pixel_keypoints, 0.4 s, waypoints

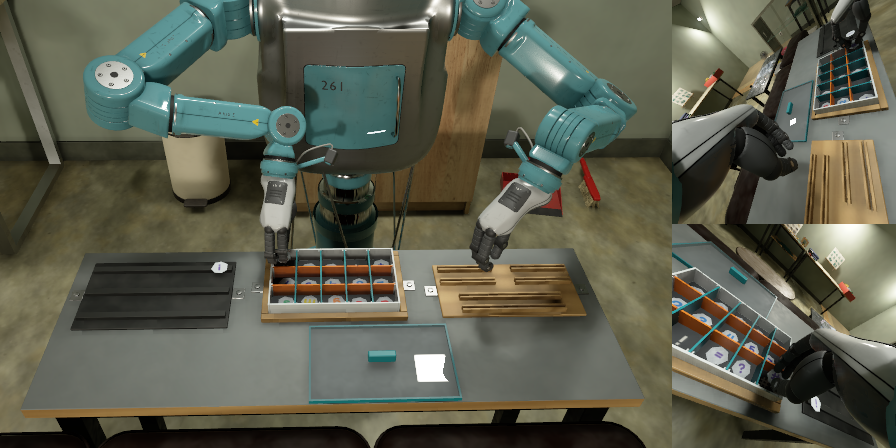R -98 48 1073, -2 76 64, -18 63 -75, 9, tips 16 38 122, 23 61 125, 6 62 124. L 248 51 960, -2 75 66, 75 -43 51, 12, tips 13 -33 124, 21 -61 125, 4 -61 125. Base. Camera 784, 1 -75 -66

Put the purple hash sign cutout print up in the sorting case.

R443460500448527504442549496t499489502i501507501m501506501 L666459500658538501644553499t500500500i500500500m500500500 B500500500
